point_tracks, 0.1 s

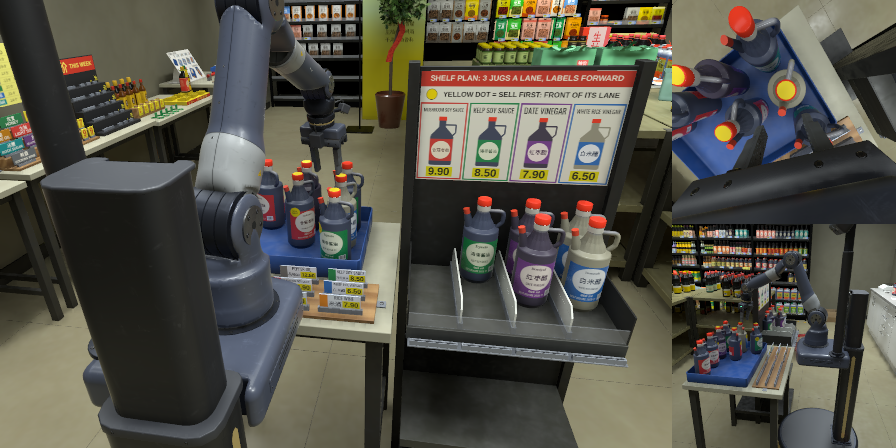R -22 -149 1184, 11 82 56, 89 17 -42, 52. Base. Camera 642, -2 -90 -44
0: (321.2, 124.4, 1.117)
1: (315.1, 165.5, 1.199)
2: (339.0, 168.6, 1.168)
base: (0.000, 0.000, 0.000)

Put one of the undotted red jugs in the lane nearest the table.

0: (301.5, 121.4, 1.157)
1: (299.0, 160.4, 1.244)
2: (320.0, 164.3, 1.207)
